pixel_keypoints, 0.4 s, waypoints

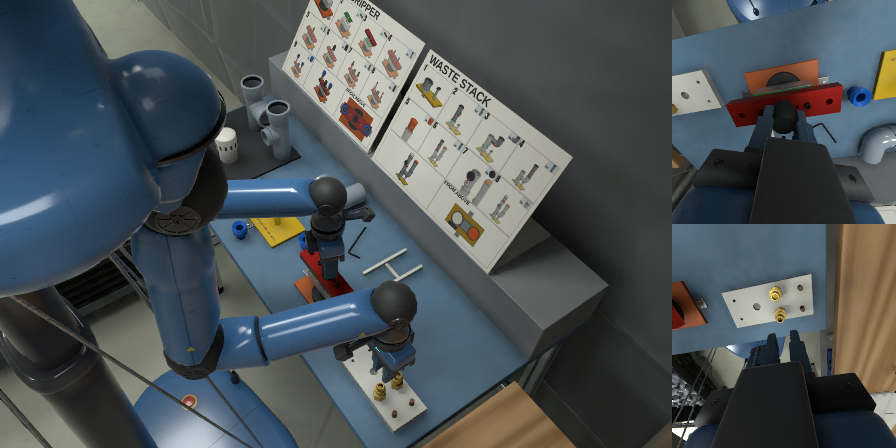R 91 272 1150, 0 64 77, 55 64 -53, 19. L -16 91 1333, 0 64 77, -22 -75 62, 31. Base. Camera 1204, 0 -64 -77

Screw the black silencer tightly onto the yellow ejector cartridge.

R552667500 L491509499488543503495579496 B500500500
